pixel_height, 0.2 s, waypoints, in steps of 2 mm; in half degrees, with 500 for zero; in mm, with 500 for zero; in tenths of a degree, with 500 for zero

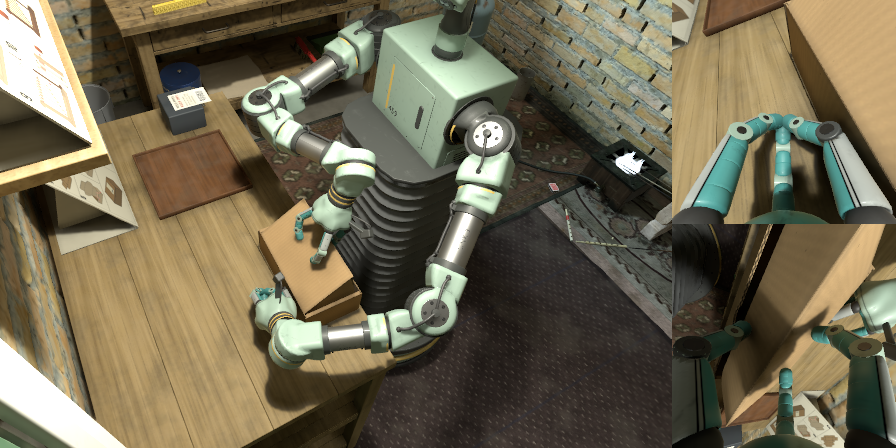R 19 928 644, -30 94 -16, -83 -34 -44, 73, tips 0 -49 147, 35 23 146, -35 23 146. L -97 1030 568, -32 56 77, 83 -23 51, 0, tips 0 6 146, 6 -5 147, -7 -5 147. Base. Camera 1860, 6 79 61, 100 -7 0

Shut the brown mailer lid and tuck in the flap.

R316247460496500508499t500506499i503499501m498498501 L264293415500500500501t500496499i496503497m505503497 B500500500
